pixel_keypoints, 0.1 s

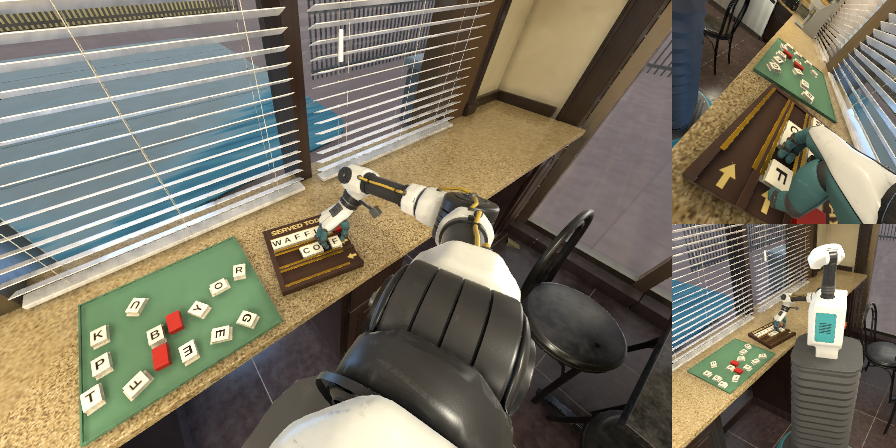R -7 55 836, 0 70 71, -92 29 -27, 43, tips 15 18 124, 24 76 125, 6 76 126, -10 40 65, -21 39 59. Base. Head -56 46. Camera 676, 0 -69 -72

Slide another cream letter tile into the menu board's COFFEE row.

R491486493502521495481531492t500500500i500500500m500501500r500500500l500500500 E501500
